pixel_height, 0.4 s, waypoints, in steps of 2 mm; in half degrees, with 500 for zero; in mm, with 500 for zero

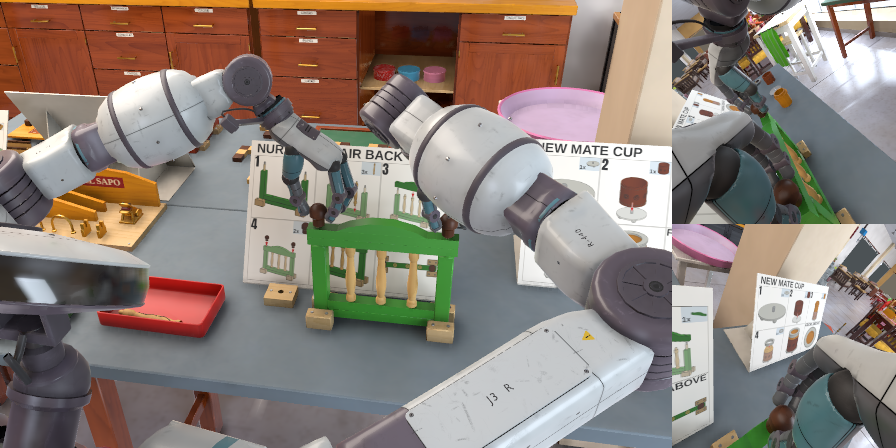R 181 584 950, 0 100 0, 93 0 36, 29, tips 20 32 153, 34 81 155, 9 82 155. L -47 585 995, 0 100 0, -97 0 24, 29, tips 22 -34 153, 34 -84 154, 10 -83 155. Camera 1634, -1 53 85, 100 2 0

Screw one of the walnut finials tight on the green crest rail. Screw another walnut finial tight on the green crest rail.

R449218525500443500531t501485500i499518500m500516499 L317207525500431501531t500516500i500485500m500485500
